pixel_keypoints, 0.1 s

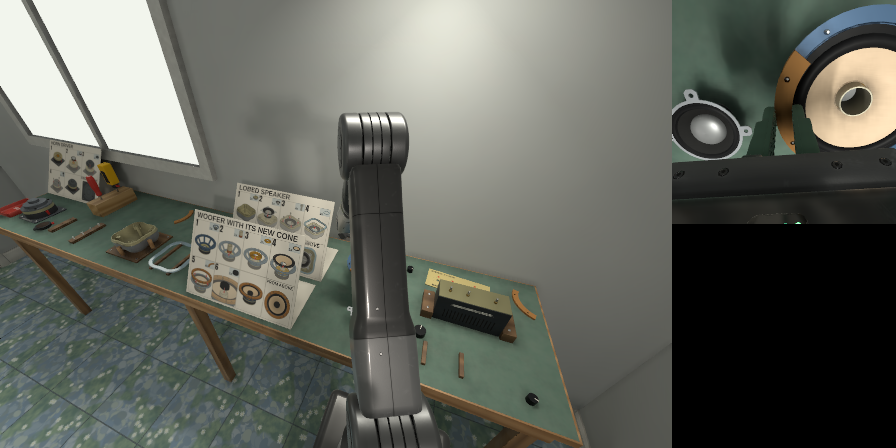R 101 171 894, 0 81 58, 37 -54 75, 16. Base. Camera 758, 0 -81 -59

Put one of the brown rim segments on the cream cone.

R531533501526582494531566507 B500500500
